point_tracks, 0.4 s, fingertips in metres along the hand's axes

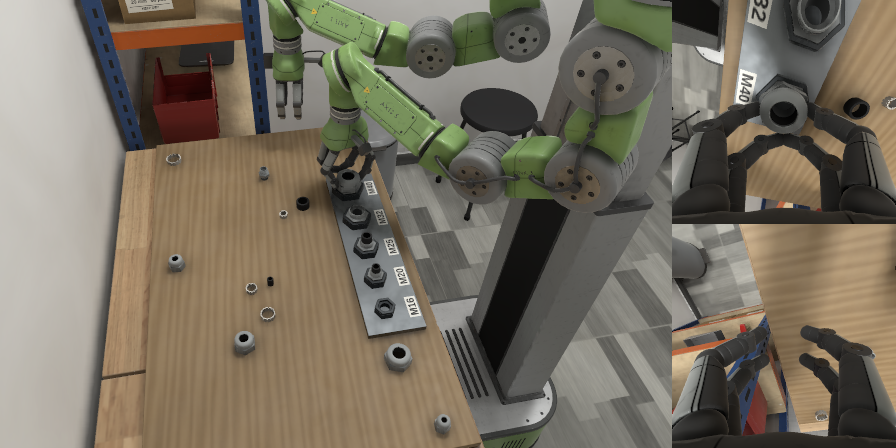R -104 -272 1276, -1 69 73, 0 73 -69, 37, tips 19 -26 147, 18 27 146, -18 26 146, -18 -26 147. L 16 -107 1177, -1 69 72, -89 33 -33, 43, tips 19 29 146, 18 -30 146, -18 -5 140, -18 5 139. Base. Camera 832, 1 -69 -72
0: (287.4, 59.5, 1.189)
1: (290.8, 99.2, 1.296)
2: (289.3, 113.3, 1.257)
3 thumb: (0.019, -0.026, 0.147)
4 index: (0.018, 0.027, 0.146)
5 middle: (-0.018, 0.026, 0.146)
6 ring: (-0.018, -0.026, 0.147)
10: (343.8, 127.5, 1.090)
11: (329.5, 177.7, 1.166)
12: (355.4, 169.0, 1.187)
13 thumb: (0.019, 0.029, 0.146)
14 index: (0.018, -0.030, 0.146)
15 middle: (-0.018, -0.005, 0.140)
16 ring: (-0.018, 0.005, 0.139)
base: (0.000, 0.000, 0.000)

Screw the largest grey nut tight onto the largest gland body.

0: (287.1, 59.6, 1.189)
1: (290.5, 99.3, 1.296)
2: (289.1, 113.4, 1.257)
3 thumb: (0.019, -0.026, 0.146)
6 ring: (-0.018, -0.027, 0.147)
10: (347.1, 129.8, 1.096)
11: (334.8, 176.5, 1.179)
12: (356.7, 174.1, 1.185)
13 thumb: (0.019, -0.010, 0.129)
14 index: (0.018, 0.021, 0.119)
15 middle: (-0.018, 0.018, 0.125)
16 ring: (-0.018, -0.018, 0.125)
